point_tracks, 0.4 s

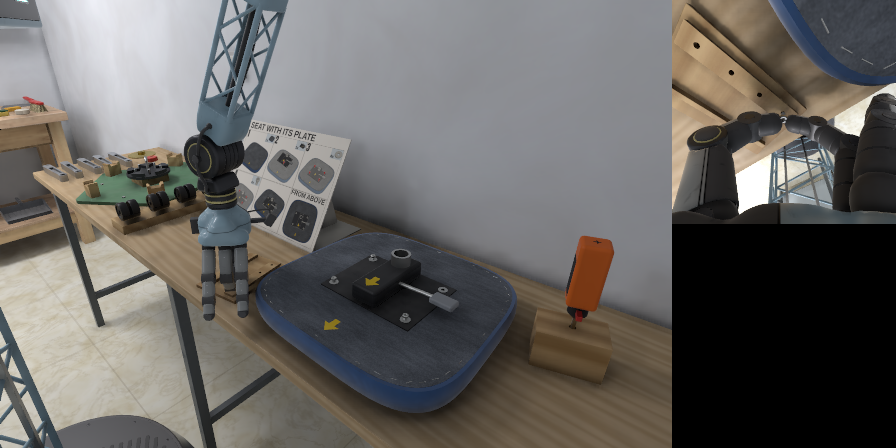R -217 124 864, 2 92 39, 11 39 -91, 3, tips 0 -14 158, 30 112 167, 0 12 160, -30 117 164. Base. Camera 1288, -2 -91 -43
0: (225.0, 229.6, 0.817)
1: (233.0, 278.6, 0.875)
2: (231.8, 284.2, 0.854)
3: (0.000, -0.014, 0.158)
4: (0.030, 0.112, 0.167)
5: (0.000, 0.012, 0.160)
6: (-0.030, 0.117, 0.164)
base: (0.000, 0.000, 0.000)

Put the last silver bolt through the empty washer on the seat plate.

0: (233.1, 205.5, 0.778)
1: (243.4, 258.2, 0.836)
2: (242.5, 262.9, 0.818)
3: (0.000, -0.011, 0.157)
4: (0.030, 0.114, 0.165)
5: (0.000, 0.008, 0.158)
6: (-0.030, 0.109, 0.169)
